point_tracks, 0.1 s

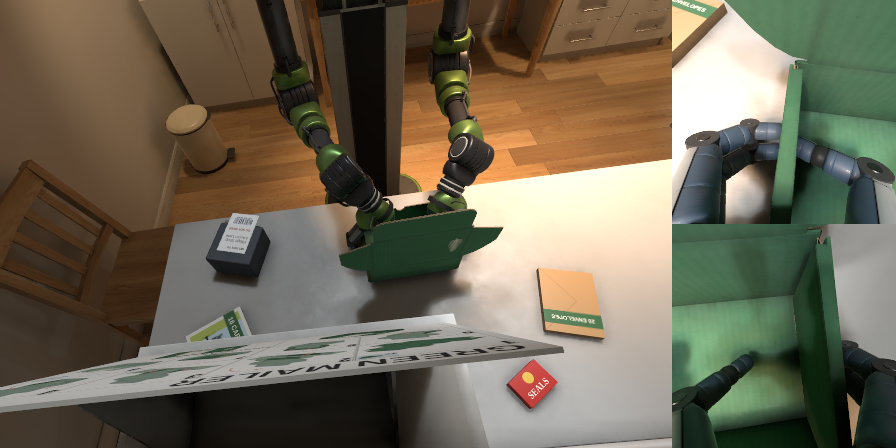R 97 70 889, 6 80 60, -100 9 -2, 62, tips 0 -40 139, 12 39 140, -12 39 140. L 286 66 862, 23 93 28, -97 23 4, 4, tips 0 12 125, 12 -9 127, -12 -9 128. Base. Camera 806, -12 -54 -83
0: (374.2, 212.0, 0.816)
1: (390.0, 249.3, 0.890)
2: (357.4, 252.3, 0.888)
3: (0.000, -0.040, 0.139)
4: (0.012, 0.039, 0.140)
5: (-0.012, 0.039, 0.140)
10: (445.4, 203.6, 0.828)
11: (447.6, 251.3, 0.862)
12: (457.3, 249.1, 0.861)
13: (0.000, 0.012, 0.125)
14: (0.012, -0.009, 0.127)
15: (-0.012, -0.009, 0.128)
base: (0.000, 0.000, 0.000)

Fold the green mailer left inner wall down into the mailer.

0: (374.4, 214.6, 0.826)
1: (388.0, 251.2, 0.902)
2: (356.7, 253.7, 0.897)
3: (0.000, -0.039, 0.140)
5: (-0.012, 0.040, 0.140)
10: (444.1, 207.7, 0.843)
11: (447.4, 254.4, 0.876)
12: (455.4, 252.6, 0.875)
13: (0.000, 0.004, 0.122)
14: (0.012, -0.001, 0.124)
15: (-0.012, -0.001, 0.125)
